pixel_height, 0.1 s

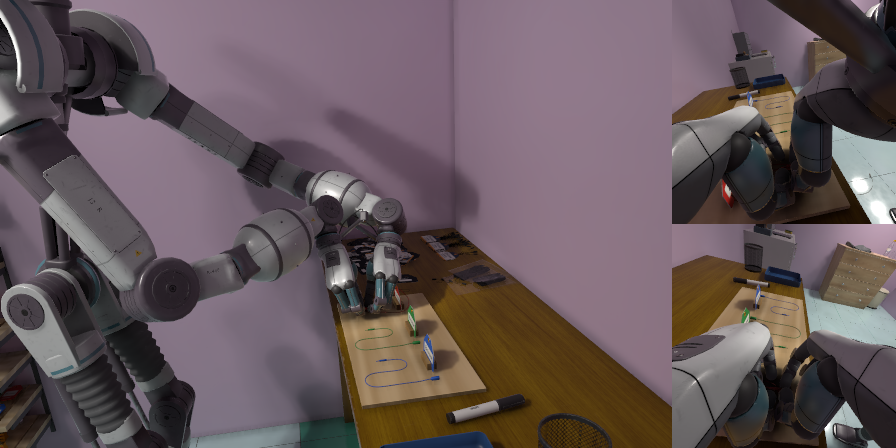R 13 525 1021, 31 95 6, -13 10 -99, 0, tips 25 47 133, 30 67 136, 9 56 79. L 39 525 1019, -37 91 -19, -23 11 97, 4, tips 24 -41 133, 26 -76 135, 8 -54 93. Base. Camera 535, -2 28 96, 100 8 0

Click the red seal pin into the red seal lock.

R358310010500500500501t501510495i500489494m500500500 L368309010500500500501t500501501i500500501m500500500 B500500500
